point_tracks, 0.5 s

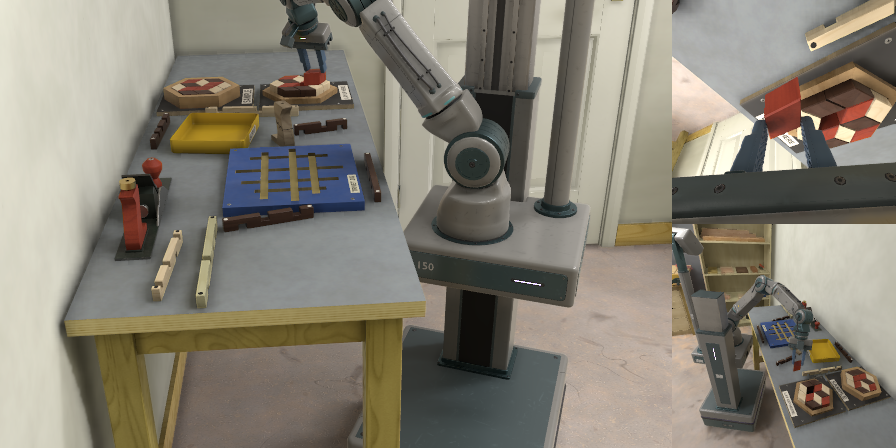R -53 -397 1966, 18 63 75, -93 -15 34, 34. Base. Camera 648, -2 -89 -45
0: (304.1, 26.4, 1.875)
1: (323.8, 66.4, 1.957)
2: (304.2, 64.7, 1.975)
base: (0.000, 0.000, 0.000)

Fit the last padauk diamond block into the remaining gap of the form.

0: (292.5, 22.9, 1.977)
1: (311.8, 61.0, 2.058)
2: (294.9, 59.2, 2.077)
